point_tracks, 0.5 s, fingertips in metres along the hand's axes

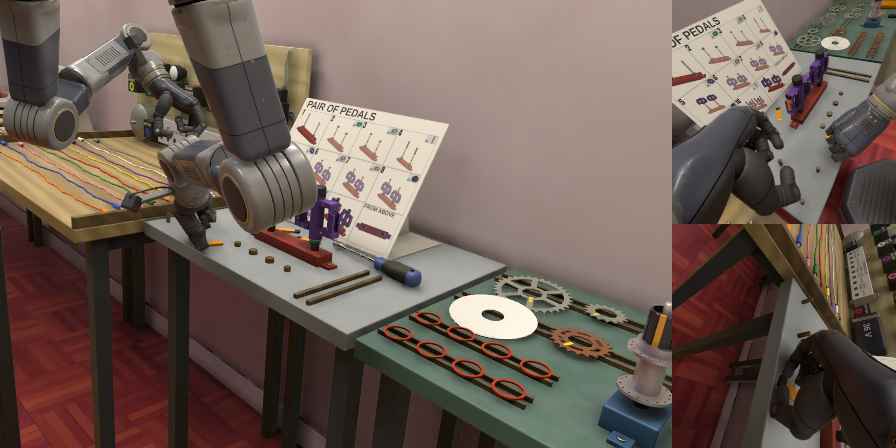R -263 45 1082, 24 85 47, -50 -31 81, 3, tips 17 34 106, 19 59 107, 6 44 72, -9 40 64, -21 40 57. L -325 -172 1151, -3 99 -15, -99 -5 -12, 12, tips 17 -28 106, 18 -66 107, 6 -44 74, -10 -40 66, -22 -39 60. Base. Camera 390, 9 -95 -30
0: (176.6, 192.3, 1.026)
1: (201.6, 248.3, 1.073)
2: (198.0, 244.3, 1.091)
3 thumb: (0.017, 0.034, 0.106)
4 index: (0.019, 0.059, 0.107)
5 middle: (0.006, 0.044, 0.072)
6 ring: (-0.009, 0.040, 0.064)
7 little: (-0.021, 0.040, 0.057)
10: (181.5, 84.7, 1.169)
11: (169.6, 139.5, 1.149)
12: (185.6, 140.5, 1.153)
13 thumb: (0.017, -0.028, 0.106)
14 index: (0.018, -0.066, 0.107)
15 middle: (0.006, -0.044, 0.074)
16 ring: (-0.010, -0.040, 0.066)
17 little: (-0.022, -0.039, 0.060)
base: (0.000, 0.000, 0.000)

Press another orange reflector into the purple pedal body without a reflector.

0: (176.7, 194.1, 1.025)
1: (201.6, 249.8, 1.074)
2: (198.4, 246.3, 1.090)
3 thumb: (0.018, 0.040, 0.103)
4 index: (0.019, 0.052, 0.104)
5 middle: (0.006, 0.044, 0.066)
6 ring: (-0.010, 0.041, 0.059)
7 little: (-0.021, 0.041, 0.053)
10: (196.5, 87.1, 1.097)
11: (194.8, 148.8, 1.100)
12: (211.4, 147.7, 1.111)
13 thumb: (0.017, -0.027, 0.106)
14 index: (0.017, -0.067, 0.107)
17 little: (-0.021, -0.039, 0.059)
